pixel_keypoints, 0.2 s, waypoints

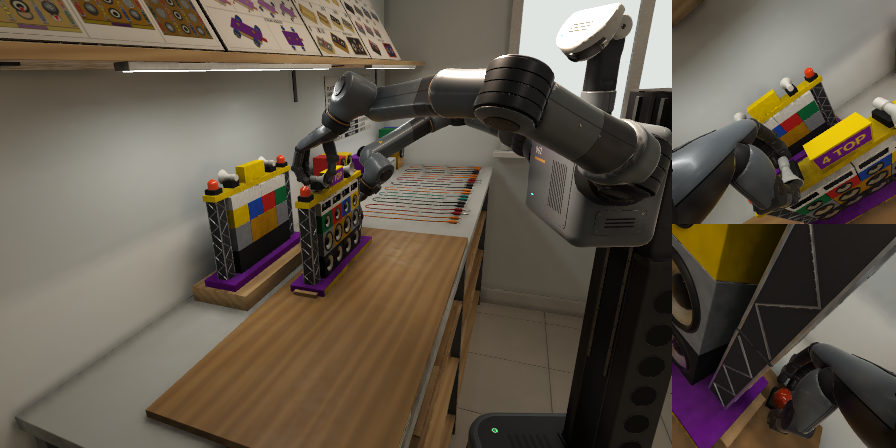R 40 16 1335, 5 94 33, -99 0 17, 37, tips 17 20 124, 26 73 125, 6 73 125, -15 73 121. L -42 -111 984, 7 92 38, 93 8 -36, 34, tips 17 -21 124, 26 -73 125, 6 -70 124, -14 -66 121. Base. Camera 508, -5 -94 -34

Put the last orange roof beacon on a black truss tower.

R510457503519509503505509502t500505500i499495500m500495500r500495500 L477359503489434505474434500t503482496i499513497m500504499r500499500 B500500500
